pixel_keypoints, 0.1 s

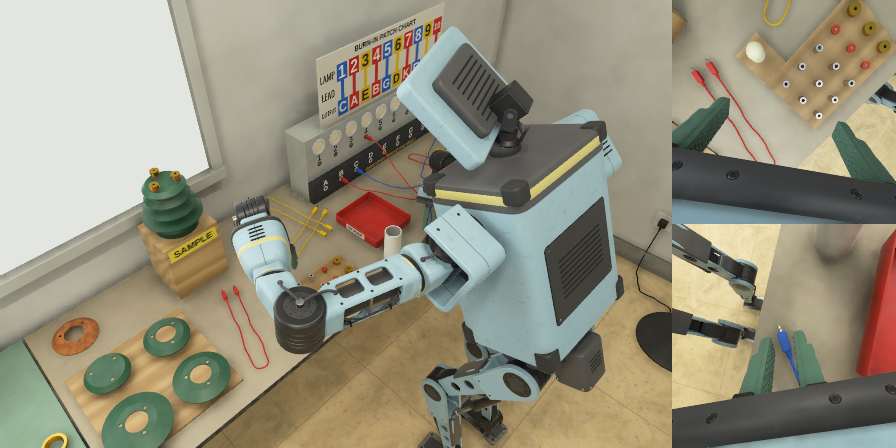R 296 10 1612, -16 96 25, -93 -23 29, 22. L -164 93 1315, 10 56 82, 96 15 -22, 110. Base. Camera 1163, -3 -73 -68

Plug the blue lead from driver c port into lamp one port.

R598453508597510509587507505 L426515500 B500500500
